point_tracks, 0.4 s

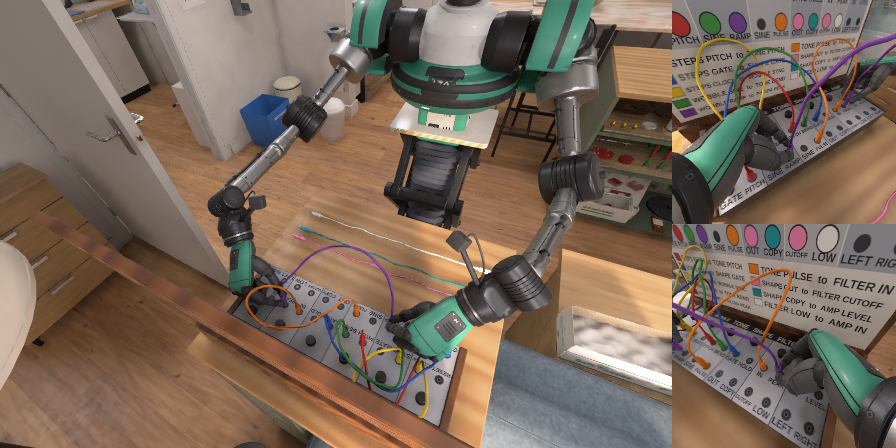R -116 150 624, 65 62 44, -31 74 -59, 0, tips 13 37 124, 16 57 126, 7 45 63, -10 43 56, -22 41 51. L 106 182 556, -42 24 88, 65 -59 47, 0, tips 14 -35 125, 16 -54 126, 7 -44 66, -10 -42 58, -22 -40 53. Base. Camera 635, -8 -67 -73
0: (231.8, 263.5, 0.571)
1: (280.6, 292.1, 0.630)
2: (276.6, 300.7, 0.618)
3: (0.013, 0.037, 0.124)
4: (0.016, 0.057, 0.126)
5: (0.007, 0.045, 0.063)
6: (-0.010, 0.043, 0.056)
7: (-0.022, 0.041, 0.051)
10: (440.3, 326.3, 0.450)
11: (396.0, 318.7, 0.560)
12: (389.8, 326.9, 0.551)
13: (0.014, -0.035, 0.125)
14: (0.016, -0.054, 0.126)
15: (0.007, -0.044, 0.066)
16: (-0.010, -0.042, 0.058)
17: (-0.022, -0.040, 0.053)
base: (0.000, 0.000, 0.000)

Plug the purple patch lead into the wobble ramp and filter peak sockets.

0: (232.1, 264.1, 0.573)
1: (280.8, 292.5, 0.631)
2: (276.7, 301.2, 0.619)
3: (0.015, 0.050, 0.120)
4: (0.018, 0.045, 0.121)
5: (0.007, 0.045, 0.064)
6: (-0.010, 0.043, 0.057)
7: (-0.021, 0.041, 0.051)
10: (439.6, 328.4, 0.455)
11: (395.8, 320.3, 0.564)
12: (389.6, 328.6, 0.555)
13: (0.015, -0.044, 0.123)
14: (0.017, -0.045, 0.123)
17: (-0.021, -0.040, 0.053)
